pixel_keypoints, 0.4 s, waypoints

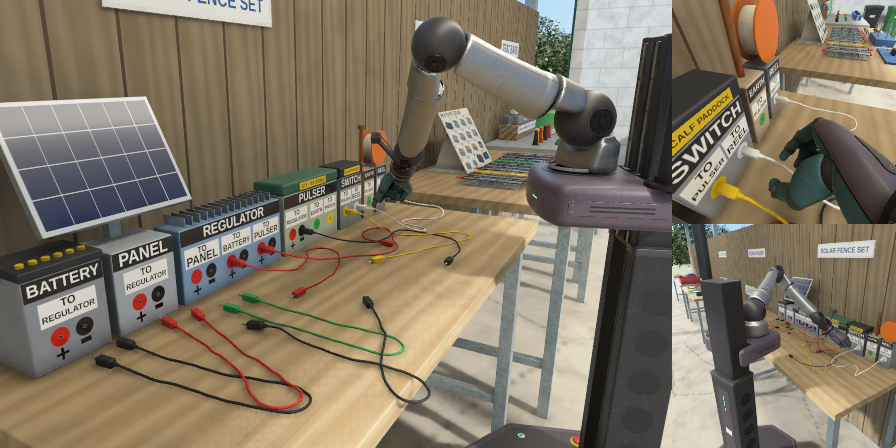R 121 -67 1484, -51 71 50, 49 -24 84, 15, tips 15 26 124, 15 68 125, 6 44 74, -10 40 66, -21 39 60. Base. Camera 425, 0 -96 -27

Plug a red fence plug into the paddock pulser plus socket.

R568414490541467474544462482t501500500i500499500m500500500r500500500l500500499 B500500500
